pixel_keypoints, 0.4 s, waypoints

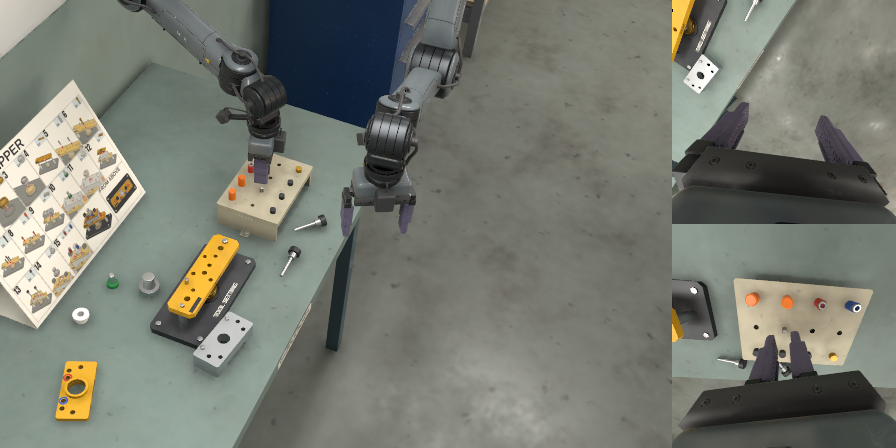R -159 -109 1971, -8 69 72, 11 -71 70, 20. L 69 2 1638, -8 69 72, 99 -5 16, 94. Base. Camera 1461, 8 -69 -72

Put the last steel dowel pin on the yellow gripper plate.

R427382515 L545427500 B500500500
